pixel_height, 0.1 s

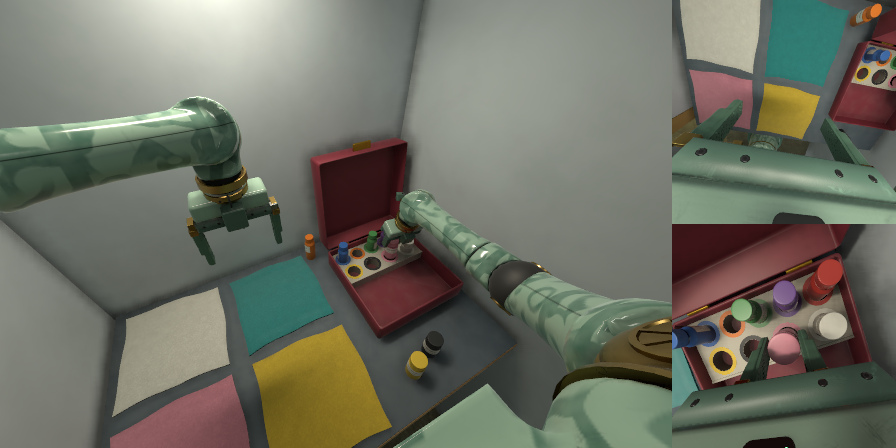R 181 594 584, -13 94 32, 94 1 34, 39. L -165 342 325, 0 100 0, 90 0 43, 110. Camera 697, 0 66 75, 100 0 0

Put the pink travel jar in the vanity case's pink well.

R391242098500500500495 L244245355
